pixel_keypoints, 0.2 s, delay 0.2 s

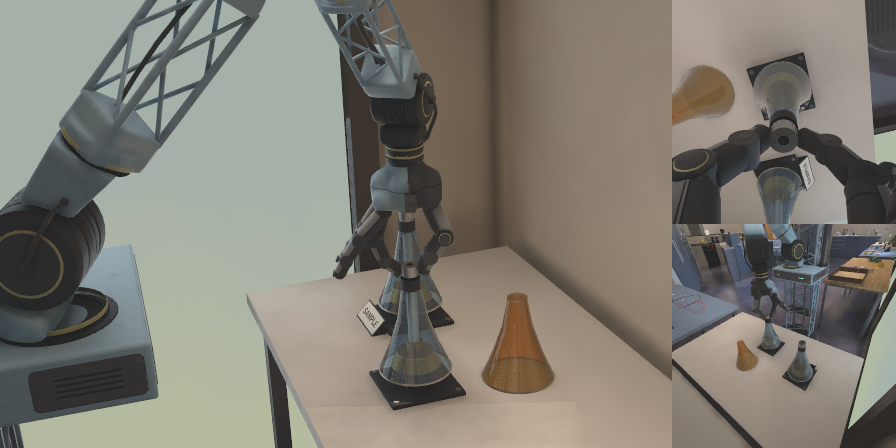R 120 64 1686, 7 93 36, -100 4 6, 20, tips 0 -23 175, 30 113 166, 0 20 177, -30 110 169. Base. Camera 902, -7 -93 -36

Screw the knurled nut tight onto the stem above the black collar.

R569453501578559495567552505t500524490i500487508m500464482r500498502 B500500500
